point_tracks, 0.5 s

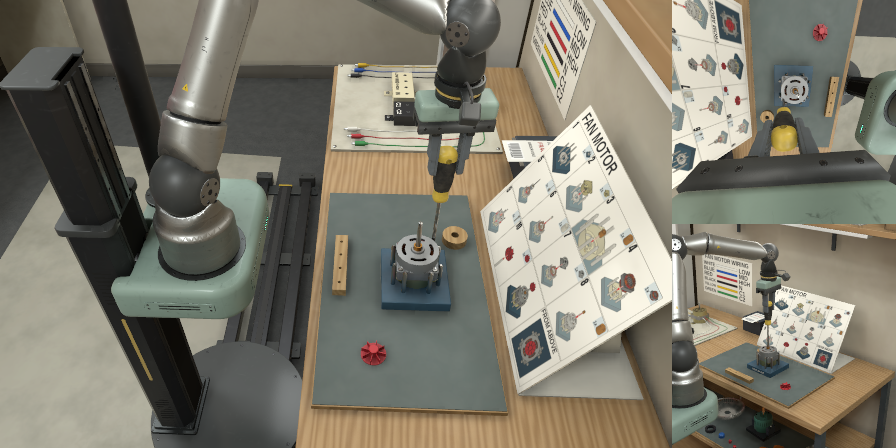R 171 -91 865, 0 74 67, -100 4 -5, 31. Base. Camera 802, -2 -72 -69
0: (456.5, 95.6, 0.784)
1: (461.1, 163.8, 0.866)
2: (428.7, 165.1, 0.864)
base: (0.000, 0.000, 0.000)

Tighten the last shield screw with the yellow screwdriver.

0: (455.4, 94.5, 0.786)
1: (449.4, 155.8, 0.881)
2: (442.3, 170.7, 0.853)
